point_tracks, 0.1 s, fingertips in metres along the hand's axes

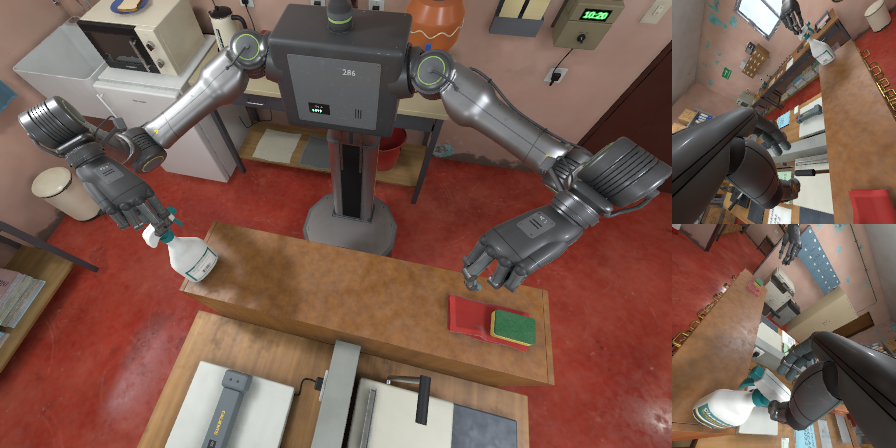R -412 -3 691, 1 70 71, 84 38 -39, 42, tips 18 26 148, 28 86 149, 8 86 149, -12 48 79, -25 47 71. L 284 96 567, 0 74 68, 97 -17 18, 46, tips 18 -24 148, 28 -87 149, 8 -88 149, -12 -48 79, -25 -47 71. Camera 860, -5 -47 -88
0: (125.3, 178.7, 0.605)
1: (143.9, 216.4, 0.703)
2: (160.5, 226.7, 0.679)
3 thumb: (0.018, 0.026, 0.148)
4 index: (0.028, 0.086, 0.149)
5 middle: (0.008, 0.086, 0.149)
6 ring: (-0.012, 0.048, 0.079)
7 little: (-0.025, 0.047, 0.071)
10: (514.3, 228.1, 0.486)
11: (504.4, 271.6, 0.573)
12: (473.0, 278.9, 0.561)
13 thumb: (0.018, -0.024, 0.148)
14 index: (0.028, -0.087, 0.149)
15 middle: (0.008, -0.088, 0.149)
16 ring: (-0.012, -0.048, 0.079)
17 little: (-0.025, -0.047, 0.071)

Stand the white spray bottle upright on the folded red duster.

0: (130.8, 186.0, 0.619)
1: (149.2, 222.6, 0.715)
2: (163.5, 231.7, 0.694)
3 thumb: (0.018, 0.030, 0.148)
4 index: (0.028, 0.082, 0.149)
5 middle: (0.008, 0.081, 0.149)
6 ring: (-0.012, 0.047, 0.078)
7 little: (-0.025, 0.047, 0.070)
10: (514.3, 227.8, 0.486)
11: (504.4, 271.4, 0.573)
12: (473.0, 278.7, 0.561)
16 ring: (-0.012, -0.048, 0.078)
17 little: (-0.025, -0.047, 0.070)
